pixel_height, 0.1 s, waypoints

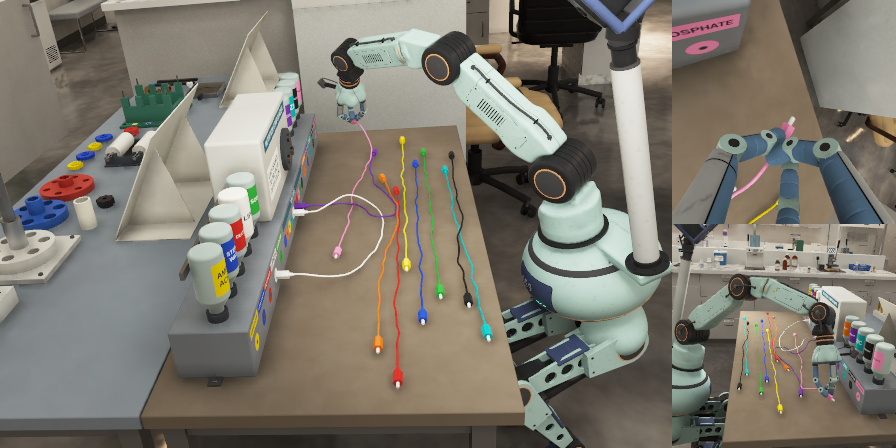R -13 683 1972, -2 87 48, 82 -26 51, 5, tips 0 -7 145, -10 -5 127, -5 12 148. Base. Camera 767, -4 47 88, 100 9 0

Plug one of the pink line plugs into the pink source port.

R349117083492482500495t500512493i500500500m510485492 B500500500
